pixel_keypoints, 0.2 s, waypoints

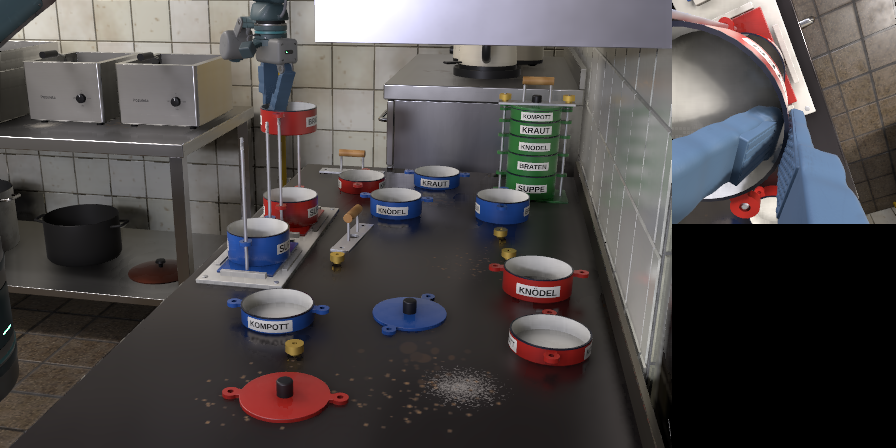R -127 -221 1561, 0 95 31, -63 -24 74, 3. Base. Camera 505, 0 -95 -32

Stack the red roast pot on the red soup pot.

R436297515439386516435384513 B500499500
